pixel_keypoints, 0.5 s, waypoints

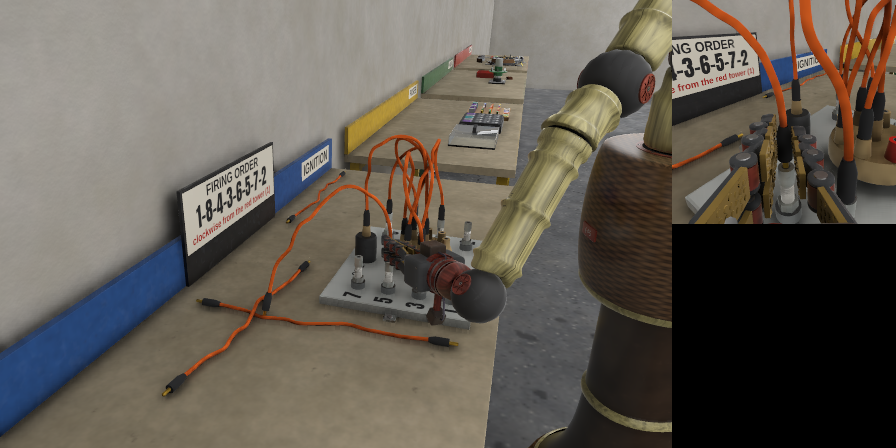R 113 45 1095, -37 -23 90, 93 -12 35, 13. Base. Camera 572, 1 -93 -37

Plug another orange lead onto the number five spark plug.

R588570508552545509561542505 B500500500
